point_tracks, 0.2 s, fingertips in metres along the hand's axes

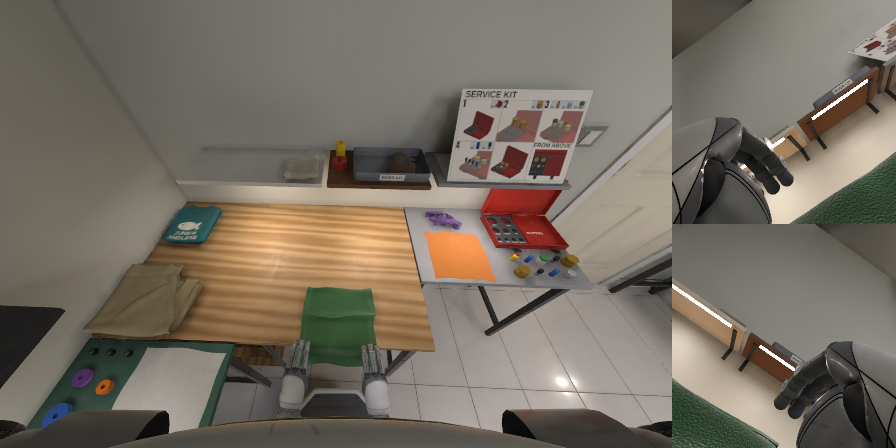R 99 430 732, -3 -41 91, -1 -91 -41, 53, tips 13 16 134, 25 84 135, 7 86 136, -11 87 131. L -101 422 740, 9 -41 91, -4 91 41, 57, tips 12 -12 134, 24 -84 135, 7 -86 135, -11 -87 132. Base. Head 0 48. Camera 847, 0 -67 -74
0: (371.9, 395.4, 0.622)
1: (364.8, 362.0, 0.746)
2: (365.8, 347.0, 0.717)
3 thumb: (0.013, 0.016, 0.134)
4 index: (0.025, 0.084, 0.135)
5 middle: (0.007, 0.086, 0.136)
6 ring: (-0.011, 0.087, 0.131)
10: (295.4, 390.3, 0.630)
11: (304.6, 358.5, 0.755)
12: (304.2, 342.7, 0.724)
13 thumb: (0.012, -0.012, 0.134)
14 index: (0.024, -0.084, 0.135)
15 middle: (0.007, -0.086, 0.135)
16 ring: (-0.011, -0.087, 0.132)
base: (0.000, 0.000, 0.000)
head: (-0.002, 0.839)

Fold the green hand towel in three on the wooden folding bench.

0: (372.0, 395.8, 0.620)
1: (365.0, 361.8, 0.743)
2: (365.8, 348.1, 0.717)
3 thumb: (0.014, 0.019, 0.134)
4 index: (0.025, 0.079, 0.135)
5 middle: (0.007, 0.081, 0.136)
6 ring: (-0.011, 0.082, 0.131)
10: (295.2, 390.8, 0.628)
11: (304.5, 358.3, 0.751)
12: (304.1, 344.1, 0.724)
13 thumb: (0.013, -0.017, 0.134)
14 index: (0.024, -0.079, 0.135)
15 middle: (0.007, -0.081, 0.135)
16 ring: (-0.011, -0.082, 0.132)
